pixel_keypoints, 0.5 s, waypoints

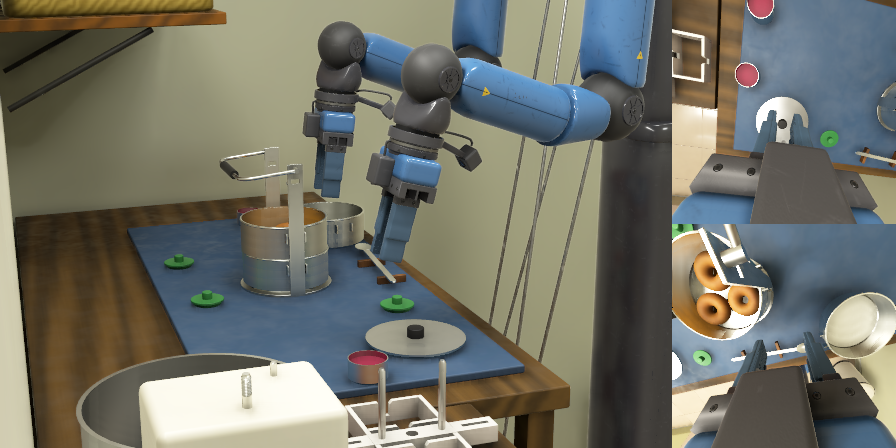R -15 -61 1714, -11 97 22, -19 -24 95, 54. L 65 31 1348, -23 96 18, -30 -24 92, 22. Base. Camera 523, -1 -97 -26

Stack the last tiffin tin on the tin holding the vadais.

R525338566524445562500439537 L573398500 B500500500
